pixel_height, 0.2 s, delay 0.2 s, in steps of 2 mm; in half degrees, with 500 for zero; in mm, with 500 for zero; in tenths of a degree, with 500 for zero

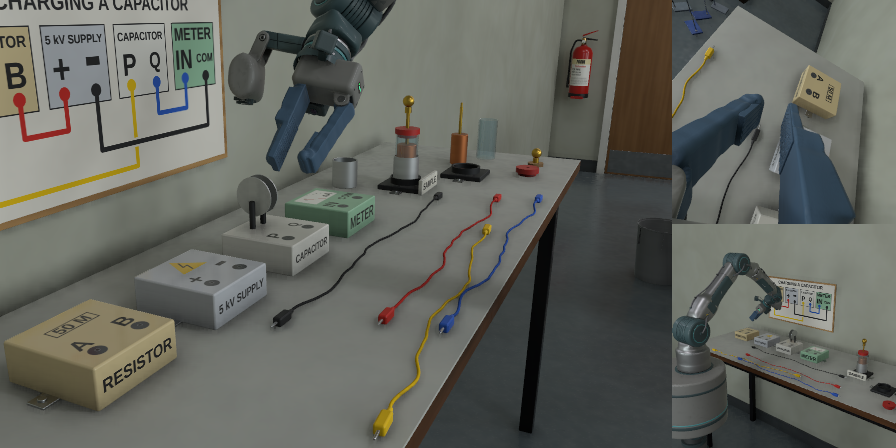R -66 171 796, -32 69 -65, -94 -14 32, 24. Base. Camera 1237, 0 31 95, 100 -1 0

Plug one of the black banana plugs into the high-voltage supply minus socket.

R281187514 B500500500
